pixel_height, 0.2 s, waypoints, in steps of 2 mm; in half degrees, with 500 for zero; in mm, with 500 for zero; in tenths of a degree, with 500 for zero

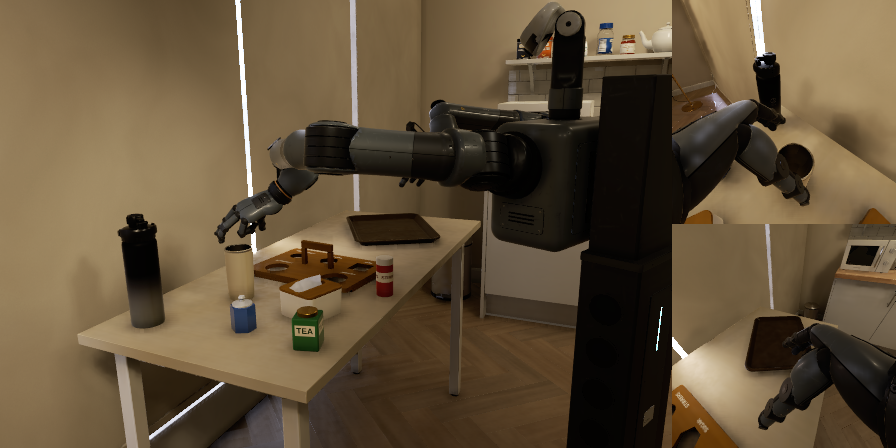R 205 266 1635, -54 82 18, 31 0 95, 96, tips 17 -13 122, 29 106 123, 6 107 125, -18 107 121. L -247 336 1340, -36 81 46, 78 0 62, 96, tips 17 13 122, 29 -106 123, 6 -107 125, -13 -40 67. Base. Camera 1269, -1 24 97, 100 3 0

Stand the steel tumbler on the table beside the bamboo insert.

R406179502t500500500i500500500m500500500r500500500 L241230467500500500500t500500500i500500500m500500500r500500500 B500500500
